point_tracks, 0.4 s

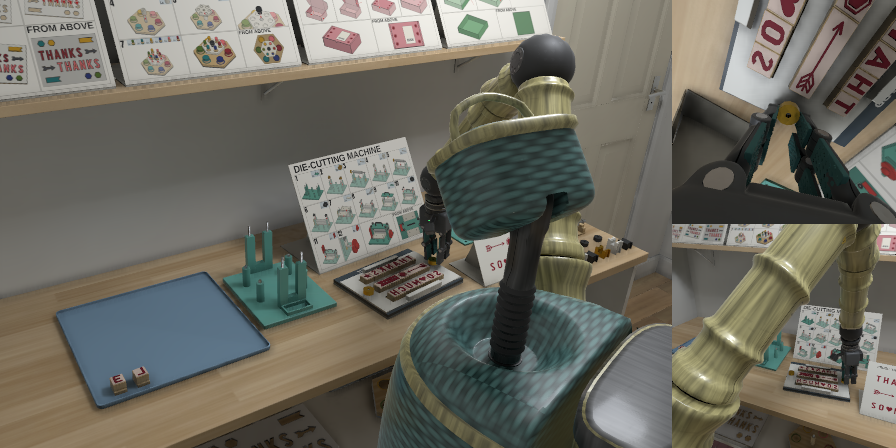R 273 77 1776, 8 83 56, -77 -30 56, 25. Camera 914, 3 -89 -45
0: (436.2, 214.4, 1.710)
1: (443.1, 254.2, 1.764)
2: (428.8, 248.7, 1.789)

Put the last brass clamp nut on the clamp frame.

0: (435.1, 214.2, 1.712)
1: (439.4, 255.7, 1.756)
2: (437.8, 252.1, 1.775)
